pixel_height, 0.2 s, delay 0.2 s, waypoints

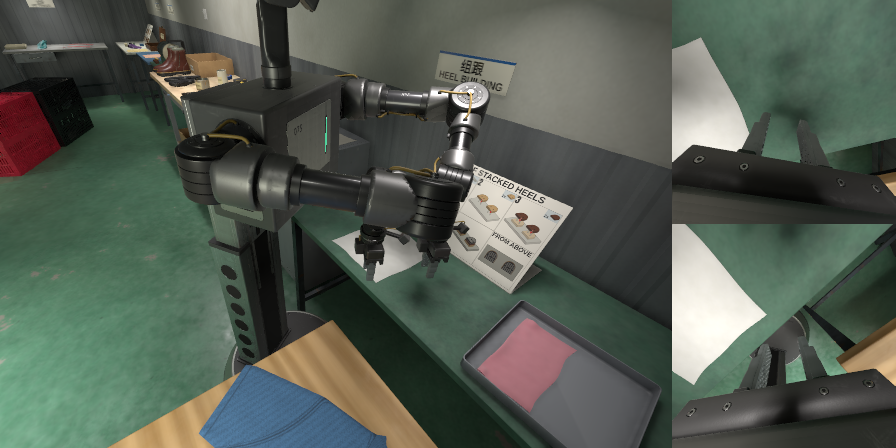R 112 645 660, 0 100 -1, 9 -1 -100, 38. L 289 645 675, 0 100 0, 8 0 -100, 38. Base. Camera 723, 2 59 81, 100 -3 0

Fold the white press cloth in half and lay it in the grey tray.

R368270079500500500500 L426267078500500500500 B495499625
